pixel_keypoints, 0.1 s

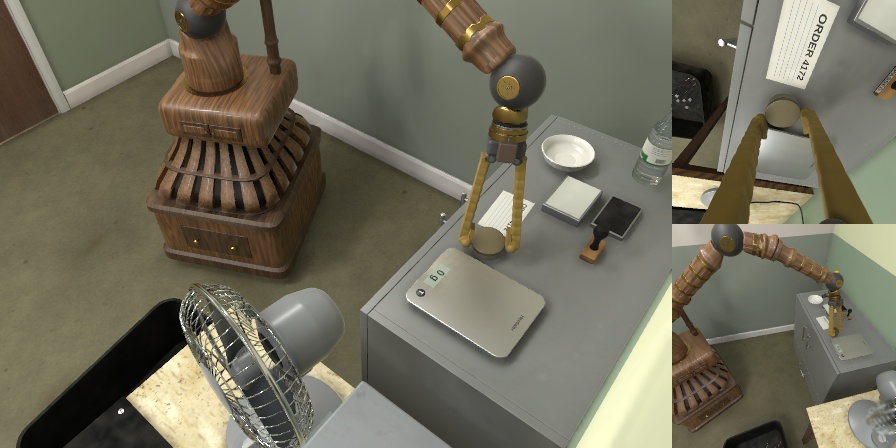R 311 29 1140, -2 87 49, 98 12 -18, 67. Camera 1709, -5 -68 -73

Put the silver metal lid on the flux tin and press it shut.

R660437506633515501669522504
